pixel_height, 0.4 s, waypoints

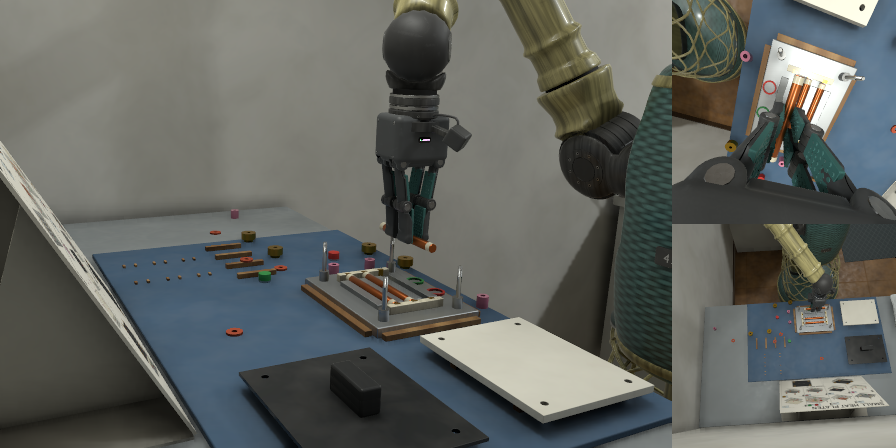R 102 230 913, 0 100 0, -88 0 -47, 11. Base. Camera 342, 1 24 97, 100 -3 0

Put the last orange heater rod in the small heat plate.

R405240093500500500495
